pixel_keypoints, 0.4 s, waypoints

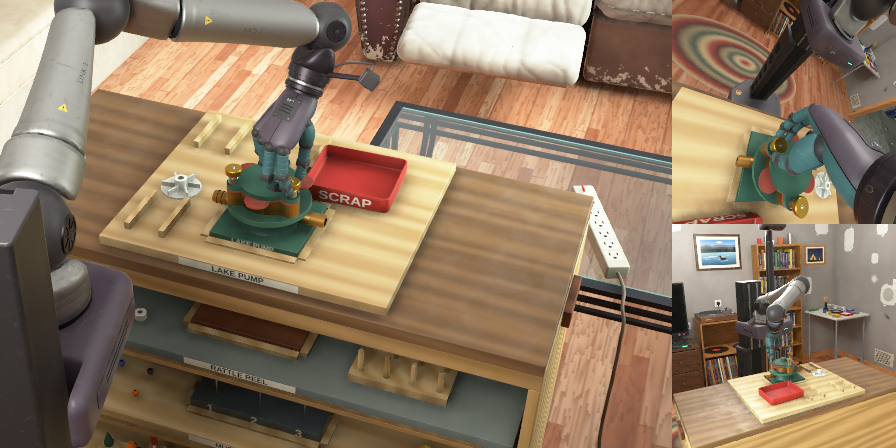R -68 -69 1718, 2 76 65, -60 53 -60, 23, tips 15 28 125, 24 66 126, 6 66 125, -10 40 66, -22 39 60. Camera 1107, 3 -80 -60

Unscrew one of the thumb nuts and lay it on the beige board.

R457340500456425499455441503t501514496i499493498m500494497r500500497l501500497
